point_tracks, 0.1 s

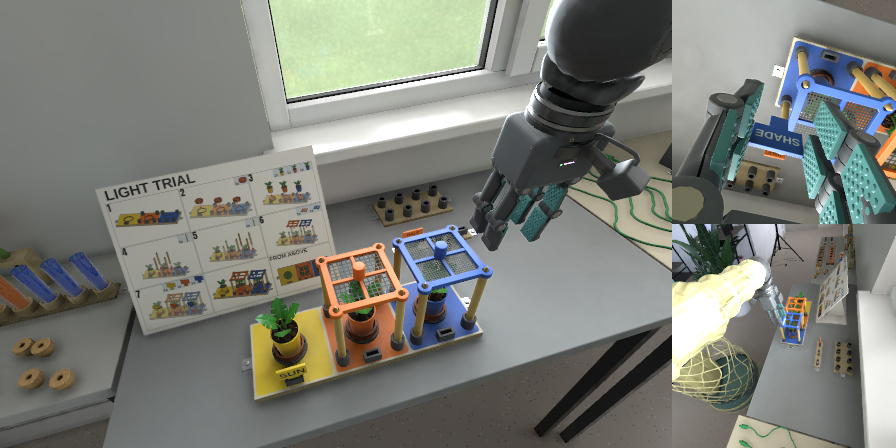R 217 -1 413, 5 65 76, -97 21 -11, 43. Base. Camera 517, -8 -75 -66
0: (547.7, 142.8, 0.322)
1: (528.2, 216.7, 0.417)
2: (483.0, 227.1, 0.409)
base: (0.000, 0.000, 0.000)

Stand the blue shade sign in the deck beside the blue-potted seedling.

0: (550.0, 175.5, 0.292)
1: (528.1, 248.1, 0.386)
2: (480.8, 259.9, 0.378)
